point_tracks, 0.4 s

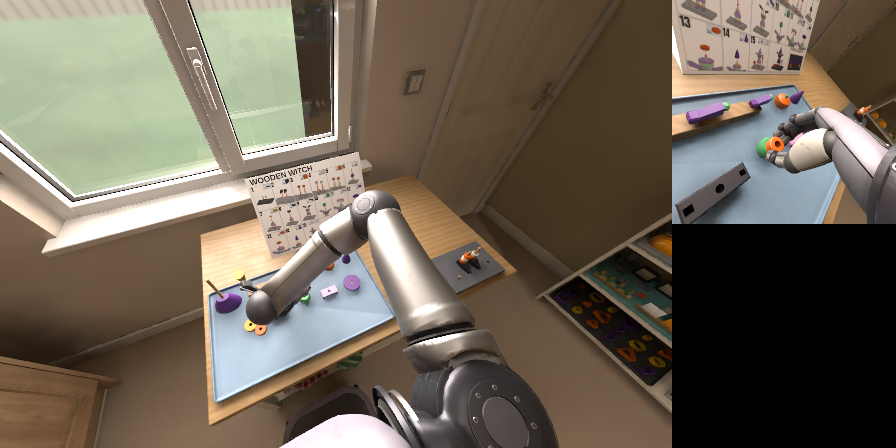R -119 205 658, -15 54 83, 68 -55 49, 16, tips 13 25 104, 20 54 105, 5 54 105, -8 35 48. Base. Head -23 49. Camera 720, 0 -66 -75
0: (294.8, 279.2, 0.559)
1: (289.8, 297.1, 0.650)
2: (299.2, 288.6, 0.667)
3: (0.013, 0.025, 0.104)
4: (0.020, 0.054, 0.105)
5: (0.005, 0.054, 0.105)
6: (-0.008, 0.035, 0.048)
base: (0.000, 0.000, 0.000)
head: (-0.408, 0.849)

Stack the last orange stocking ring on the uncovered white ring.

0: (338.9, 267.1, 0.564)
1: (330.9, 282.7, 0.662)
2: (337.1, 279.3, 0.670)
3: (0.013, 0.030, 0.104)
4: (0.019, 0.051, 0.105)
5: (0.005, 0.053, 0.105)
6: (-0.008, 0.034, 0.051)
head: (-0.409, 0.849)
